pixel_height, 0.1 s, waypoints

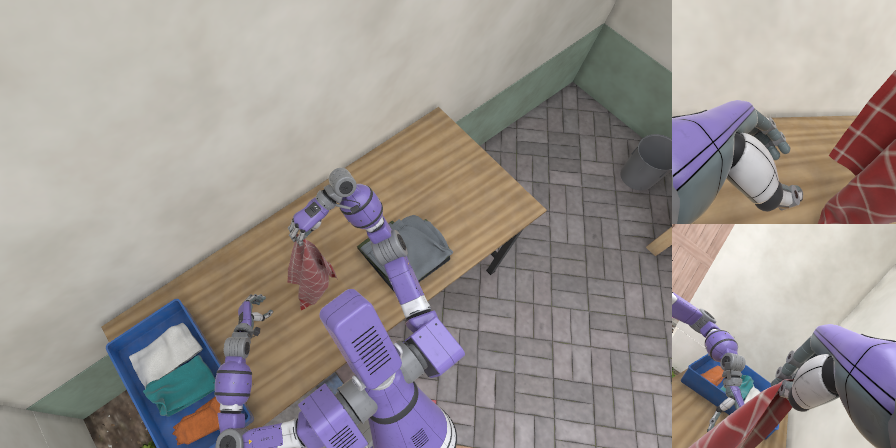R -172 1419 625, -35 90 -25, -68 -43 -59, 0, tips 15 53 119, 23 55 126, 4 54 125, -13 48 122. L -336 1774 523, 57 70 43, 55 6 -83, 41, tips 15 -19 124, 21 -75 125, 4 -75 125, -13 -76 122. Base. Camera 1983, -4 90 43, 100 5 0

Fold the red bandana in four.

R301239562500489500500t505524484i496478488m500489494r500501500 L265305209500499500501t500500500i500500500m500500500r500500500 B500500500
